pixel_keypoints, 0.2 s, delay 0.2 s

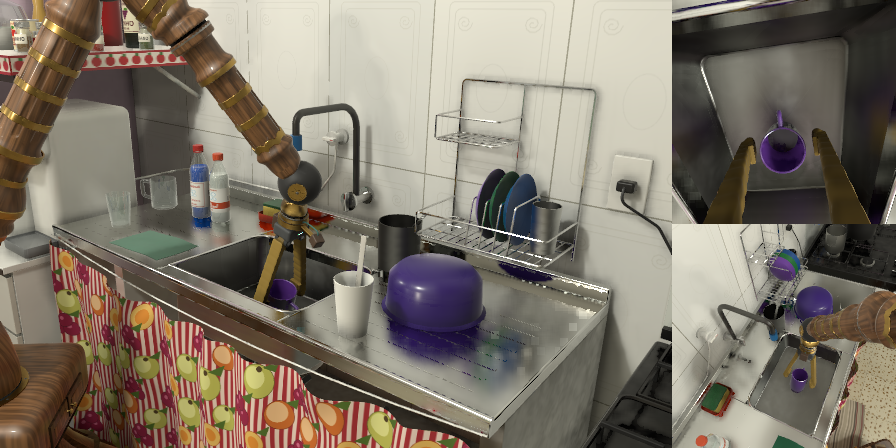R -138 179 1486, -19 84 51, -64 29 -71, 112. Camera 719, 1 -95 -32

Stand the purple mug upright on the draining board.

R450550501455600490430620512
